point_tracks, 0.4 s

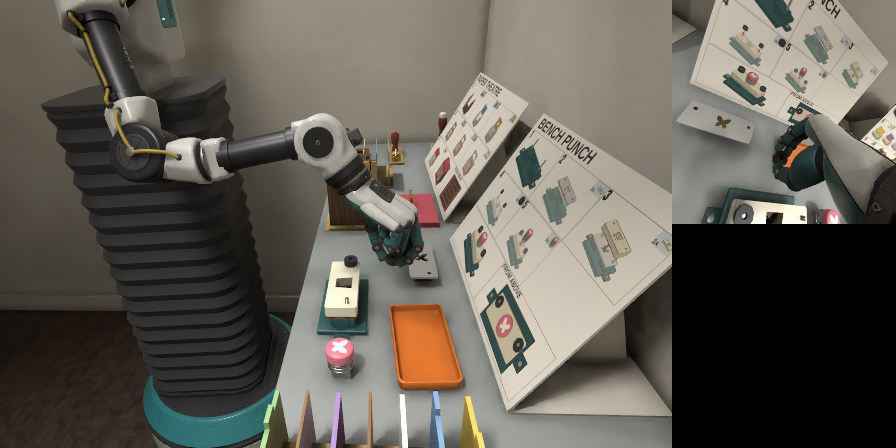R 94 51 674, 7 88 48, 94 11 -33, 15, tips 14 31 124, 24 61 125, 6 62 125, -10 43 56, -22 42 51. Base. Camera 460, -7 -88 -47
0: (391.8, 187.3, 0.616)
1: (381.3, 252.7, 0.679)
2: (402.4, 255.6, 0.668)
3: (0.014, 0.031, 0.124)
4: (0.024, 0.061, 0.125)
5: (0.006, 0.062, 0.125)
6: (-0.010, 0.043, 0.056)
7: (-0.022, 0.042, 0.051)
base: (0.000, 0.000, 0.000)

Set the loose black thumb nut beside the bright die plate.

0: (400.9, 218.5, 0.659)
1: (394.5, 278.0, 0.719)
2: (405.9, 280.6, 0.710)
3: (0.016, 0.045, 0.120)
4: (0.022, 0.051, 0.122)
5: (0.006, 0.057, 0.124)
6: (-0.011, 0.042, 0.056)
7: (-0.021, 0.042, 0.051)
